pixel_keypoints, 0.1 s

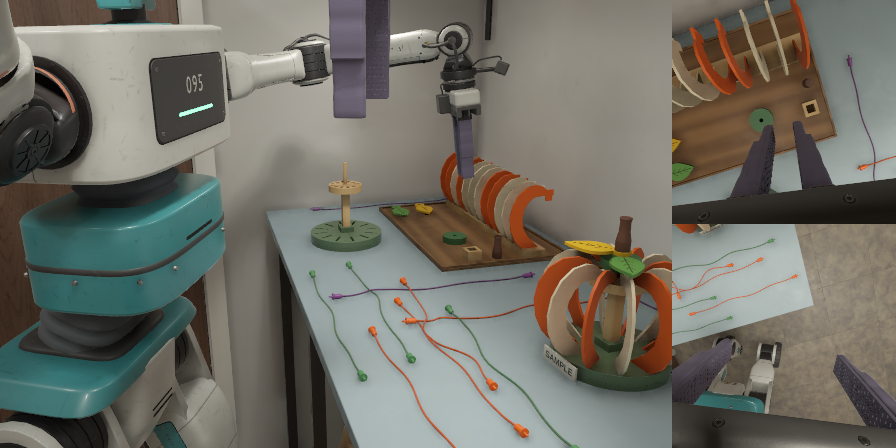R 25 -114 537, 2 95 30, -21 30 -93, 128. L 264 -109 1252, 14 95 29, 5 29 -96, 24. Base. Camera 459, -2 -95 -30

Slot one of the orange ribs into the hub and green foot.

R526110500540293500512319500 L653329483660421487654415482 B500500500
